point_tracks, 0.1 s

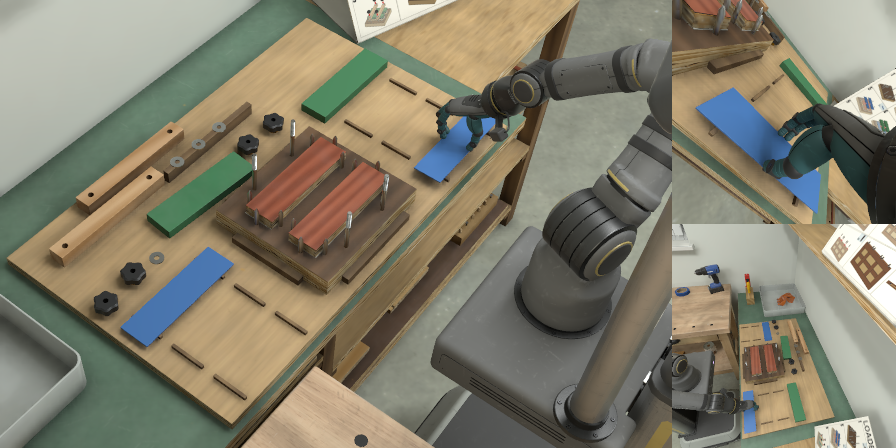R 215 -151 1785, -6 63 77, -80 -49 34, 40, tips 12 14 104, 17 65 106, 4 68 105. Base. Camera 1326, 6 -63 -78
0: (467.5, 88.3, 1.692)
1: (470.9, 145.9, 1.775)
2: (442.3, 130.1, 1.795)
3: (0.012, 0.014, 0.104)
4: (0.017, 0.065, 0.106)
5: (0.004, 0.068, 0.105)
base: (0.000, 0.000, 0.000)

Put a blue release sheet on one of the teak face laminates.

0: (469.0, 77.8, 1.651)
1: (468.9, 135.3, 1.736)
2: (446.7, 123.2, 1.751)
3: (0.013, 0.024, 0.103)
4: (0.017, 0.058, 0.105)
5: (0.004, 0.065, 0.105)
